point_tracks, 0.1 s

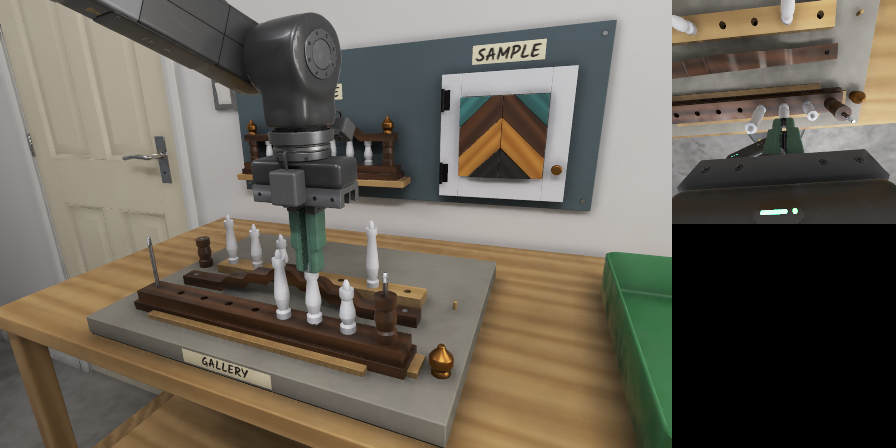R -31 43 483, 5 95 30, 89 9 -44, 6. Camera 327, -5 -95 -30
0: (301.9, 157.8, 0.448)
1: (299.5, 257.8, 0.489)
2: (318.8, 260.7, 0.477)

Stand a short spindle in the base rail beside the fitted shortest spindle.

0: (302.1, 168.8, 0.451)
1: (301.9, 267.6, 0.491)
2: (316.4, 270.0, 0.482)
